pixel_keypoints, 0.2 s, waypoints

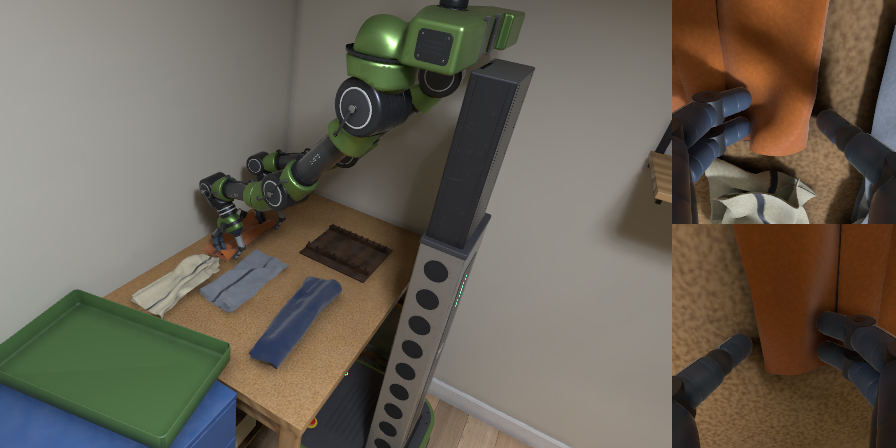R -253 -5 1702, -18 82 55, -85 -42 34, 45, tips 0 -32 145, 12 31 147, -12 31 147. L -363 92 1519, -18 82 55, 85 42 -34, 46, tips 0 32 145, 12 -31 147, -12 -31 146. Base. Camera 939, 13 -84 -52

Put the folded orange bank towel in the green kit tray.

R436456501438501502427492499t500504501i500495500m500495500 L394496501399544502386534500t500496500i500505500m500505500 B500500500
